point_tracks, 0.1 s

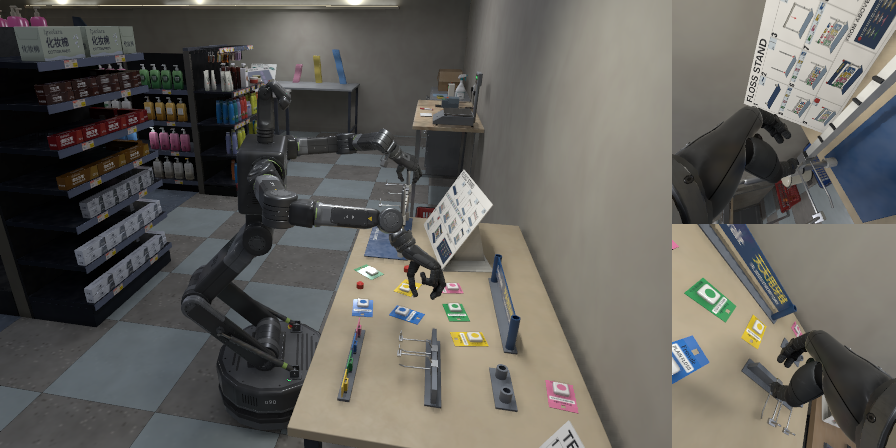R 243 191 1263, -4 100 7, 99 5 -15, 32, tips 15 23 124, 23 70 126, 7 70 125, -10 41 66, -22 39 59. L 303 -187 1926, 10 62 78, -97 -10 21, 32, tips 15 -23 124, 24 -70 125, 6 -71 125, -10 -40 66, -21 -39 59. Base. Camera 827, 1 -92 -40
0: (425.6, 249.0, 1.254)
1: (413.6, 291.5, 1.266)
2: (432.8, 292.9, 1.259)
3: (0.015, 0.023, 0.124)
4: (0.023, 0.070, 0.126)
5: (0.007, 0.070, 0.125)
6: (-0.010, 0.041, 0.066)
7: (-0.022, 0.039, 0.059)
10: (407.7, 157.8, 1.832)
11: (400.9, 178.1, 1.931)
12: (413.4, 179.1, 1.920)
13: (0.015, -0.023, 0.124)
14: (0.024, -0.070, 0.125)
15: (0.006, -0.071, 0.125)
16: (-0.010, -0.040, 0.066)
17: (-0.021, -0.039, 0.059)
base: (0.000, 0.000, 0.000)

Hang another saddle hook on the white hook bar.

0: (433.1, 269.2, 1.233)
1: (421.1, 313.1, 1.235)
2: (440.8, 314.7, 1.226)
6: (-0.010, 0.041, 0.065)
7: (-0.021, 0.039, 0.060)
10: (407.8, 157.9, 1.832)
11: (401.0, 178.1, 1.931)
12: (413.4, 179.1, 1.921)
16: (-0.010, -0.041, 0.066)
